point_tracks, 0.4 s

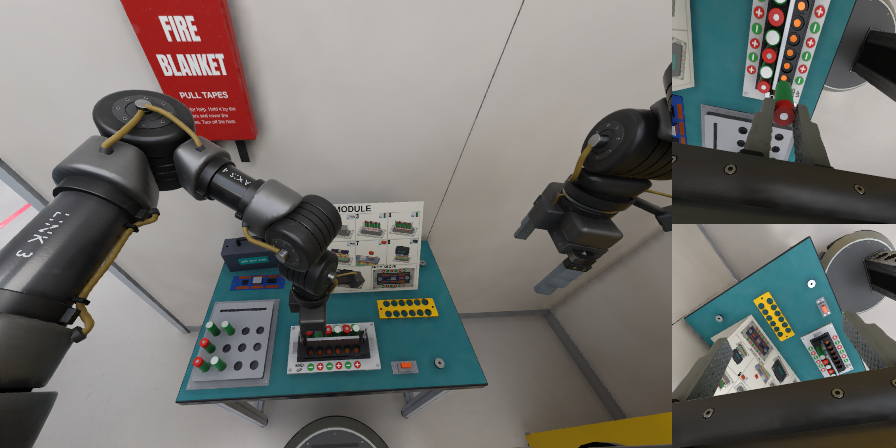R 344 59 414, 0 71 70, -25 68 -69, 110. L -44 215 524, 0 71 70, 5 70 -71, 20. Base. Head -2 45. Camera 709, 0 -71 -70
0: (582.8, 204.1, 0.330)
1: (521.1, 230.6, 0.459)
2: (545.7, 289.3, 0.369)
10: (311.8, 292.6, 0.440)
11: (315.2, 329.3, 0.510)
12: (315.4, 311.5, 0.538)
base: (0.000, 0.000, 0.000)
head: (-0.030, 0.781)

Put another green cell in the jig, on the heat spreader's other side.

0: (582.6, 204.0, 0.330)
1: (520.9, 230.6, 0.459)
2: (545.5, 289.3, 0.369)
10: (358.9, 299.2, 0.453)
11: (355.9, 331.6, 0.527)
12: (354.5, 318.4, 0.548)
